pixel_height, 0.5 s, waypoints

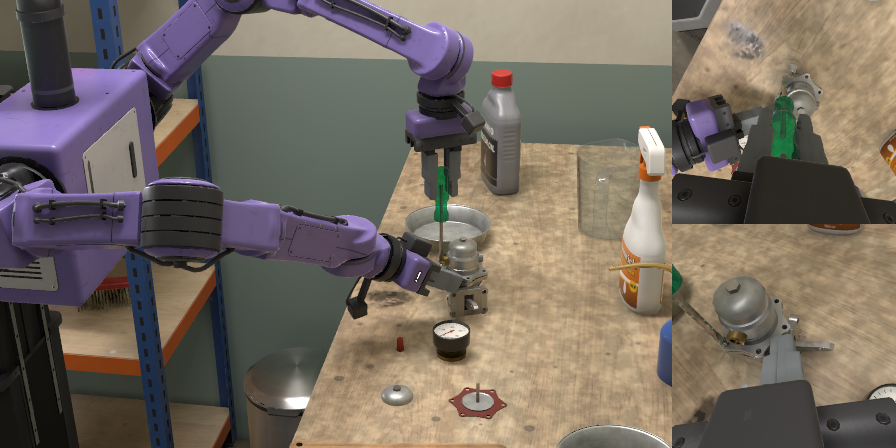R 140 814 1491, 74 53 42, 50 -1 -87, 0. L 130 684 1549, 0 100 -1, 96 0 28, 23. Camera 878, -2 43 90, 100 4 0

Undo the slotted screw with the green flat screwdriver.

R451285056499500502501 L441185198500563500477
